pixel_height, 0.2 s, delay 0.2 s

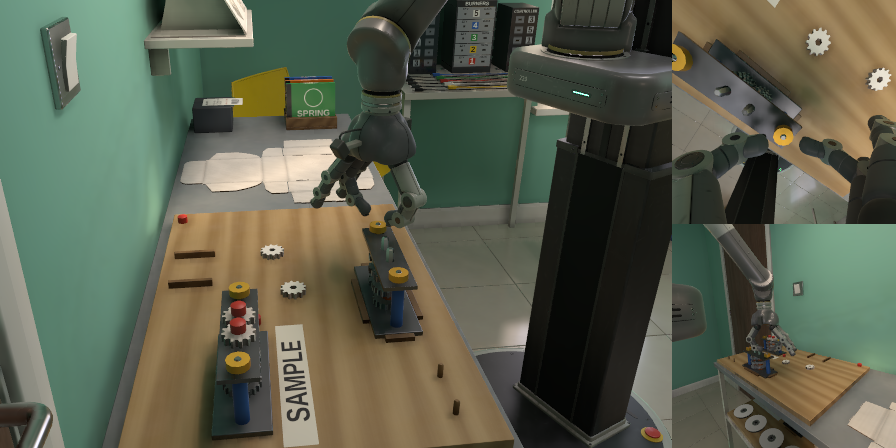R 68 430 929, 0 100 0, -69 0 72, 36, tips 0 -31 158, 30 111 167, 0 29 161, -30 112 167. Base. Camera 555, 0 43 90, 100 0 0

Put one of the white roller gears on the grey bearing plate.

R347207133500475500502t500499500i500512491m500501500r500511491 B500500500
